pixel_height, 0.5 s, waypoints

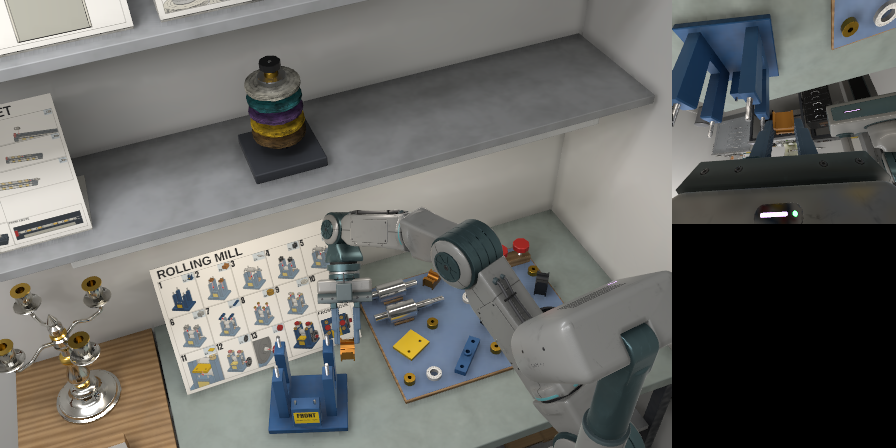R -57 1225 974, 0 70 -72, 100 0 0, 28. Base. Camera 1417, -4 68 73, 100 6 0

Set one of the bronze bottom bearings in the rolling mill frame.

R325340186500501500472
